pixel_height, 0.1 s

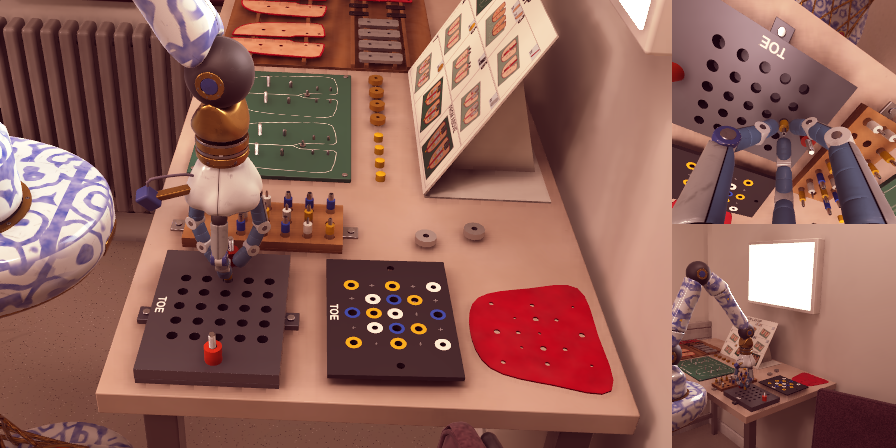R -105 648 824, 0 100 0, 4 0 100, 16, tips 0 -16 146, 14 8 146, -14 8 146. Base. Camera 702, 3 58 81, 100 -4 0

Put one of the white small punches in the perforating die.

R228234076500490500501t500500500i500500500m500500500 B500500500
